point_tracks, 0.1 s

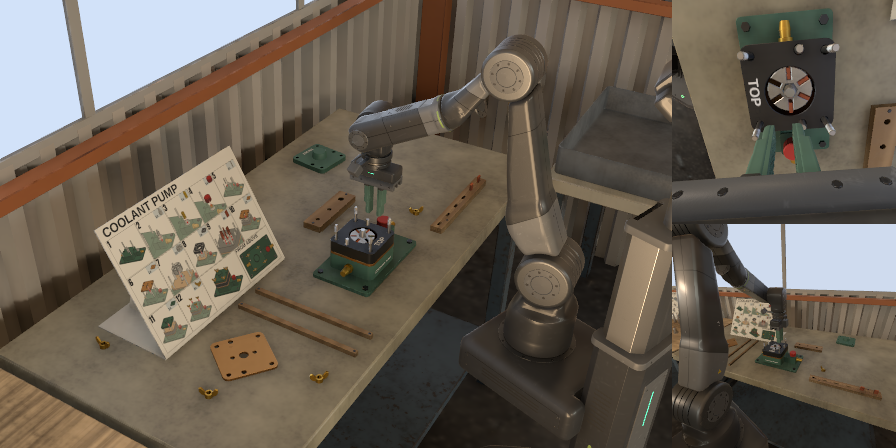R 90 -36 1914, -1 83 55, -86 -29 42, 18. Base. Camera 1169, 1 -83 -55
0: (375.6, 162.2, 1.847)
1: (380.9, 209.8, 1.906)
2: (366.7, 205.2, 1.922)
base: (0.000, 0.000, 0.000)

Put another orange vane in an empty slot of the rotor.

0: (391.4, 150.5, 1.877)
1: (396.3, 197.6, 1.935)
2: (382.1, 193.2, 1.951)
